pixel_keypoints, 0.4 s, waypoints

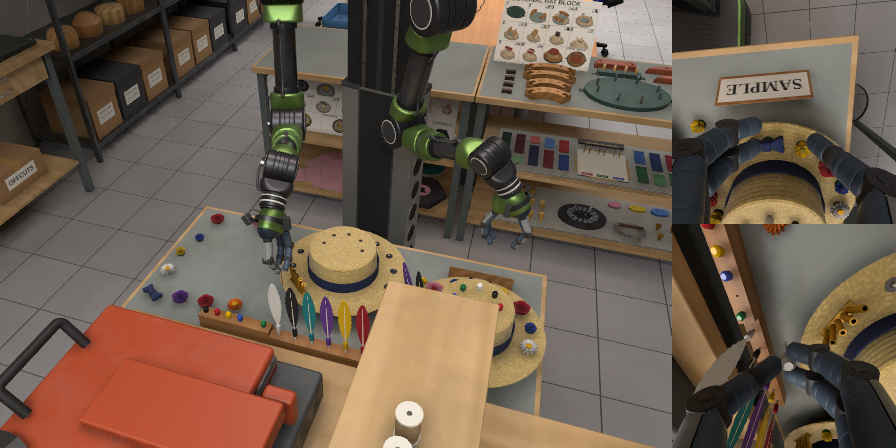R -135 100 1337, 10 90 43, 41 -43 81, 2, tips 0 -10 145, 12 11 146, -12 8 146. L 419 41 1408, 1 78 62, 88 29 -38, 40, tips 0 29 146, 12 -28 146, -12 -28 146. Base. Camera 1086, -1 -78 -62

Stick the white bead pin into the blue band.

R489429553493496558496493552t500505498i500495498m500497498 L673465500674527501654519499t500500500i500500500m500500500 B500500500
